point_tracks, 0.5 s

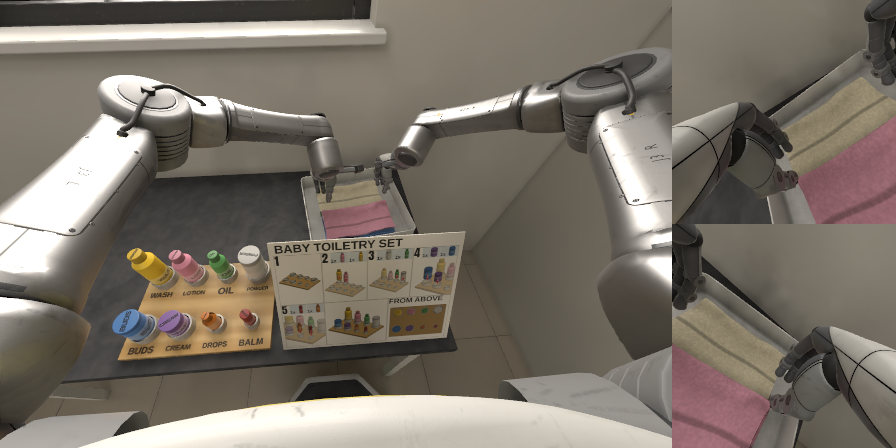R 156 -130 831, 1 66 75, -21 -73 65, 26, tips 15 29 135, 25 71 136, 7 72 135, -11 72 131. L -28 -98 807, 1 66 75, 21 73 -65, 26, tips 15 -29 134, 25 -72 135, 7 -72 135, -11 -73 132. Base. Head -4 52. Camera 692, 0 -61 -79
0: (386.4, 153.3, 0.741)
1: (383.5, 188.8, 0.816)
2: (379.0, 180.3, 0.846)
3: (0.015, 0.029, 0.135)
4: (0.025, 0.071, 0.136)
5: (0.007, 0.072, 0.135)
6: (-0.011, 0.072, 0.131)
10: (324.8, 161.8, 0.717)
11: (327.8, 197.6, 0.792)
12: (325.2, 188.4, 0.822)
13: (0.015, -0.029, 0.134)
14: (0.025, -0.072, 0.135)
15: (0.007, -0.072, 0.135)
16: (-0.011, -0.073, 0.132)
base: (0.000, 0.000, 0.000)
head: (-0.069, 0.908)

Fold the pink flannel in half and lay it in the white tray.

0: (388.6, 143.7, 0.713)
1: (385.9, 182.4, 0.785)
2: (380.2, 172.0, 0.821)
3: (0.014, 0.023, 0.135)
4: (0.025, 0.078, 0.136)
5: (0.007, 0.078, 0.135)
6: (-0.011, 0.078, 0.131)
10: (324.6, 152.2, 0.690)
11: (328.0, 191.5, 0.761)
12: (324.7, 179.9, 0.799)
13: (0.014, -0.022, 0.134)
14: (0.025, -0.079, 0.135)
15: (0.007, -0.079, 0.135)
16: (-0.011, -0.080, 0.132)
